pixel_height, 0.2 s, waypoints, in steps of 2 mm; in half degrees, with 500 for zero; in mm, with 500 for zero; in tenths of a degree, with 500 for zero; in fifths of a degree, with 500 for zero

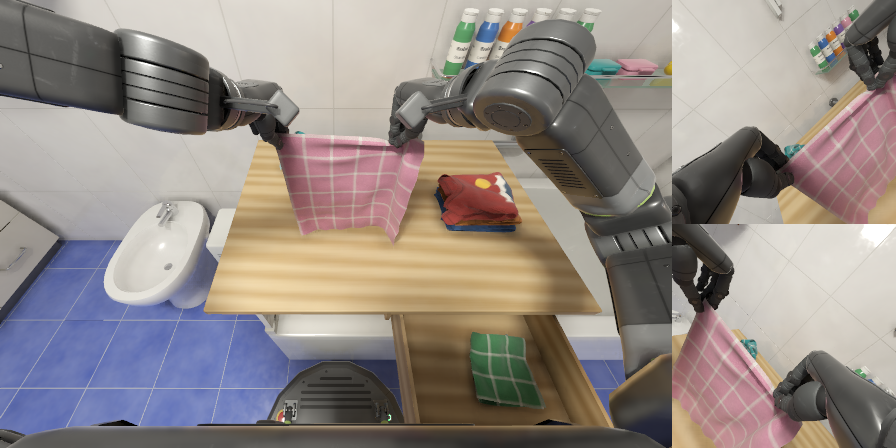R 109 256 385, -10 95 29, -33 -31 89, 0, tips 14 42 124, 22 49 125, 4 48 127, -13 47 121, -28 49 109. L -100 257 385, 8 95 30, -24 31 -92, 0, tips 14 -40 125, 21 -52 126, 4 -51 126, -12 -47 121, -28 -49 110. Base. Head 0 50. Camera 1367, 0 79 61, 100 0 0

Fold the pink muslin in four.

R395144548497496499500t501513495i499493497m500496497r500501500l500500500 L280145547498500501500t501486495i499511496m500505498r500500500l500500500 B500500500
